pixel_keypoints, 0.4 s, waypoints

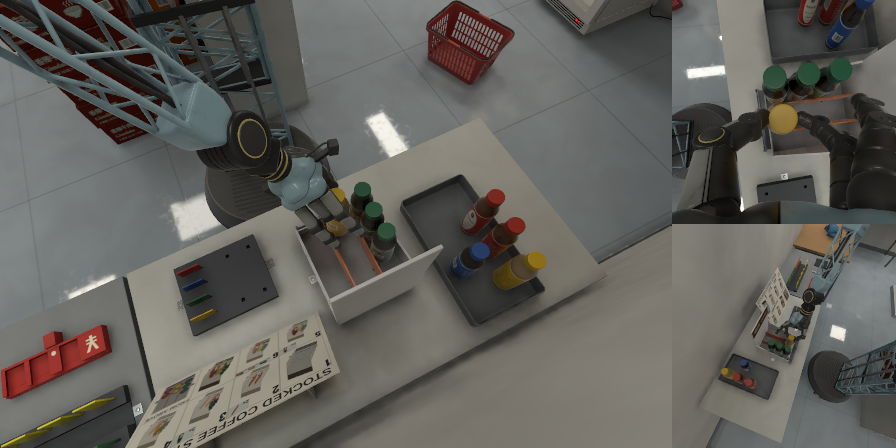R -4 -58 732, 53 23 82, 25 88 -41, 31, tips 0 -29 175, 30 95 176, 0 25 177, -30 95 176. Base. Camera 902, -4 -38 -93

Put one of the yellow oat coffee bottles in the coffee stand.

R464436529495452520499473529t500520493i500500500m500471488r500500500
